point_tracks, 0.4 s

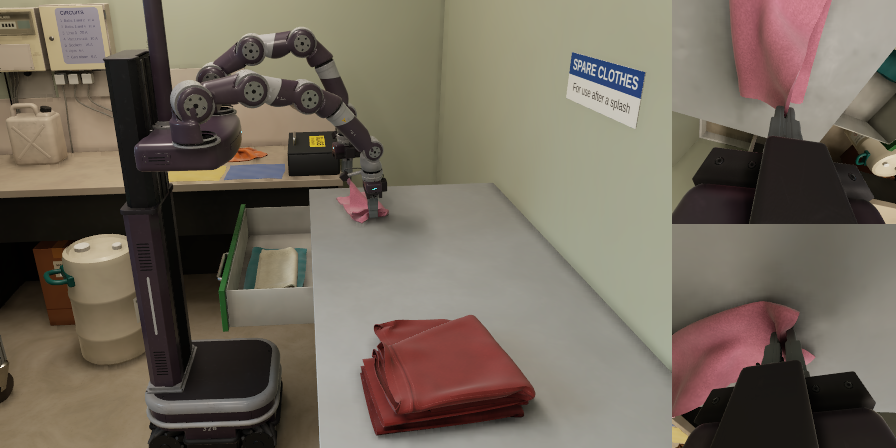R 120 -37 1943, 5 88 48, 10 47 -88, 10. L 39 -166 2093, 1 93 38, -97 11 -23, 3. Base. Camera 1534, -2 -92 -38
0: (371.0, 177.9, 1.886)
1: (371.2, 209.4, 1.956)
2: (372.6, 213.6, 1.930)
10: (345.9, 142.3, 2.048)
11: (343.0, 176.0, 2.090)
12: (349.2, 175.4, 2.096)
base: (0.000, 0.000, 0.000)

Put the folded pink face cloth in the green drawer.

0: (371.0, 178.0, 1.886)
1: (371.3, 209.8, 1.954)
2: (372.5, 213.4, 1.932)
10: (340.4, 151.0, 2.059)
11: (337.9, 184.3, 2.102)
12: (343.4, 183.8, 2.106)
